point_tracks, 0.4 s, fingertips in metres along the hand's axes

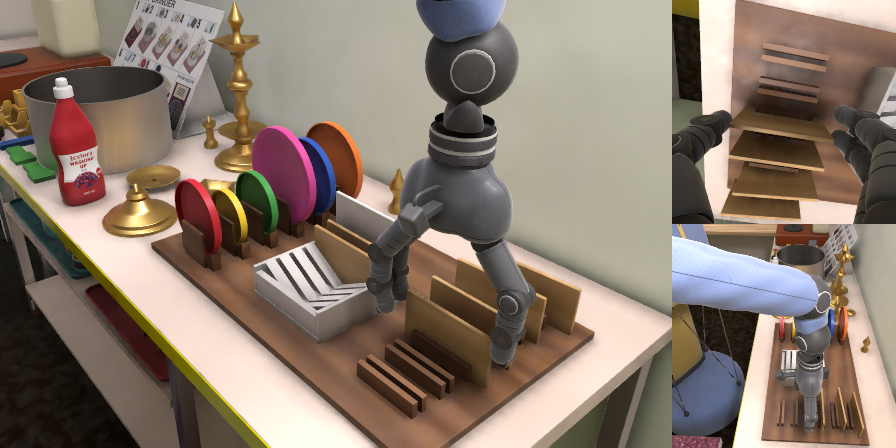R 112 95 660, -1 88 47, -73 -33 60, 113, tips 0 -70 177, 15 64 178, -15 67 178. Camera 471, 0 -88 -47
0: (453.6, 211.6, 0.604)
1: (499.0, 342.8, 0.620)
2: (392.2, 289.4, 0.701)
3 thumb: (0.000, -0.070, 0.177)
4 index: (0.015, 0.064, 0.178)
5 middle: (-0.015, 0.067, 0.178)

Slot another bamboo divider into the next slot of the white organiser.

0: (454.5, 204.8, 0.601)
1: (491.4, 332.6, 0.623)
2: (399.6, 287.2, 0.692)
3 thumb: (0.000, -0.061, 0.177)
4 index: (0.015, 0.058, 0.178)
5 middle: (-0.015, 0.056, 0.178)
